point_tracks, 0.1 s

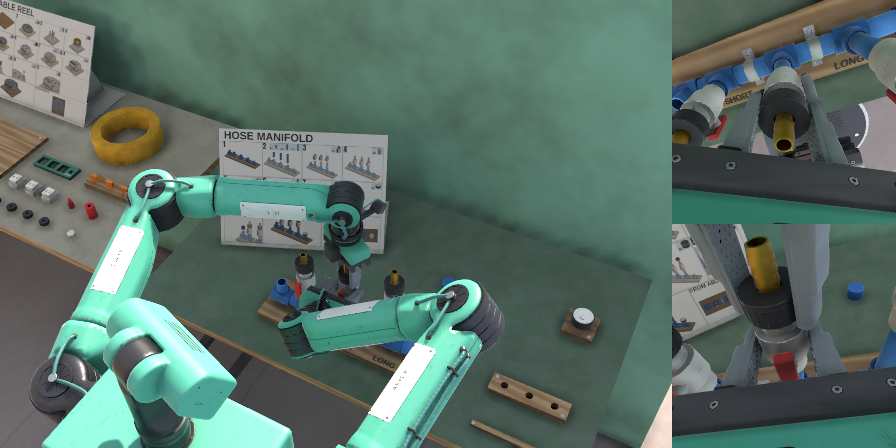R 28 139 1657, 47 -37 80, 87 32 -36, 41. L 26 108 1627, 4 70 71, 52 60 -61, 41. Base. Camera 1443, -5 -70 -71
0: (320.9, 312.8, 1.561)
1: (335.4, 282.3, 1.669)
2: (360.3, 292.2, 1.646)
10: (345.4, 235.1, 1.542)
11: (354.8, 283.3, 1.609)
12: (339.6, 265.0, 1.646)
base: (0.000, 0.000, 0.000)

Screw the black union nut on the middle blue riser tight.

0: (320.7, 313.0, 1.562)
1: (337.2, 283.4, 1.668)
2: (358.1, 291.5, 1.649)
10: (345.7, 235.1, 1.542)
11: (357.0, 285.7, 1.604)
12: (338.1, 262.8, 1.651)
